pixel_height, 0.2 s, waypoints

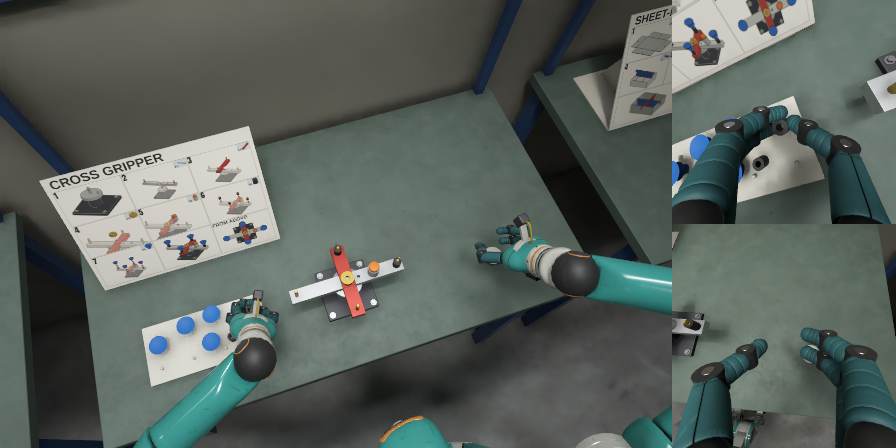R 331 937 387, -26 78 56, 91 0 42, 36, tips 0 -27 146, 12 26 146, -12 26 147. L -172 1040 272, -18 79 58, 97 26 -5, 4, tips 0 11 144, 12 -4 145, -12 -16 147. Base. Camera 1108, 1 91 41, 100 -1 0

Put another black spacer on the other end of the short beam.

R492241170500500500501t500500500i500500500m500500500 L265303103500511500496t500499500i500499501m500504499 B500500500
